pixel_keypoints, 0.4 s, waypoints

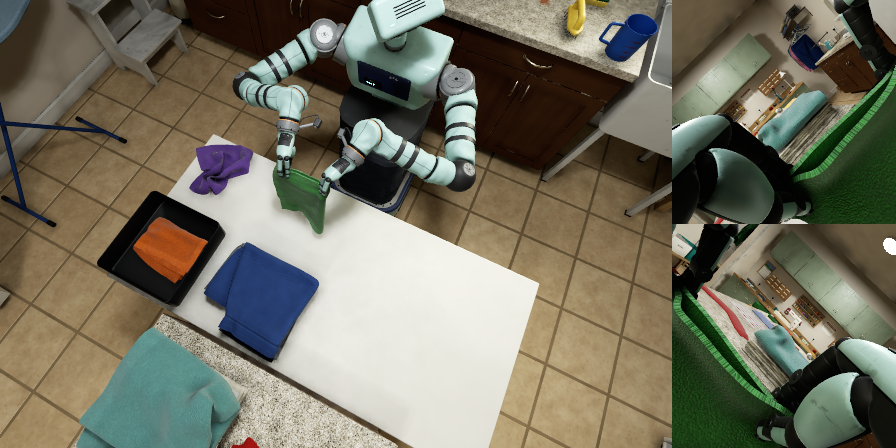R -143 -145 1090, -8 77 64, -21 61 -76, 1, tips 13 29 105, 18 43 106, 3 42 107. L -35 -93 1069, -35 64 68, 55 -45 70, 0, tips 13 -29 105, 18 -42 106, 3 -41 106. Base. Camera 2014, 1 -37 -93

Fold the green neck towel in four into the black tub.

R434361452437418455435421461t506540475i496472483m502483489 L489397451477443457472449457t505460476i495528482m502515490 B500500500
